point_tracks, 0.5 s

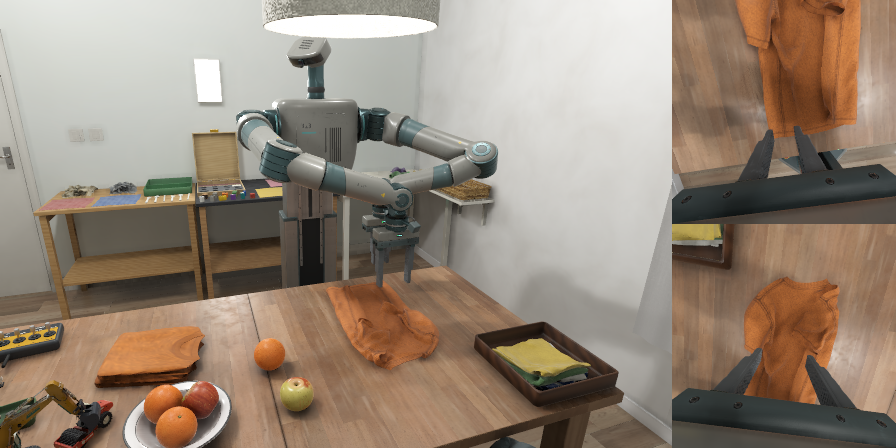R 173 169 1240, 0 95 31, -95 10 -30, 81. L 159 129 1486, 0 95 31, -96 9 -28, 37. Base. Camera 712, 0 -95 -32
0: (394.4, 241.9, 1.202)
1: (407.5, 276.9, 1.255)
2: (377.2, 281.5, 1.225)
10: (380.3, 227.2, 1.449)
11: (371.7, 259.6, 1.478)
12: (386.3, 257.8, 1.494)
base: (0.000, 0.000, 0.000)

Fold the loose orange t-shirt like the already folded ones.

0: (413.9, 250.1, 1.264)
1: (419.1, 282.9, 1.320)
2: (403.0, 288.4, 1.281)
10: (387.5, 234.1, 1.471)
11: (378.5, 265.7, 1.500)
12: (392.2, 264.3, 1.516)
